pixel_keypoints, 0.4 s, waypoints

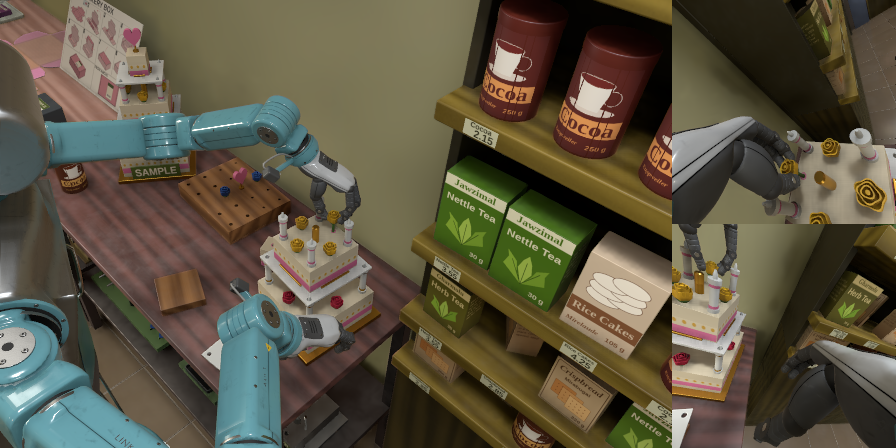R -42 209 967, -12 53 84, 95 -17 24, 78, tips 15 0 124, 21 93 125, 4 93 125. L -5 -18 1112, -3 74 68, -100 -5 2, 16, tips 14 -31 124, 24 -62 125, 6 -63 125. Base. Camera 1007, 3 -73 -68

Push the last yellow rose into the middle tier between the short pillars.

R481642500445693499503673501t500500500i500500500m500499500 L498415504491488504502489504t502477492i498511496m499511496 B500500500
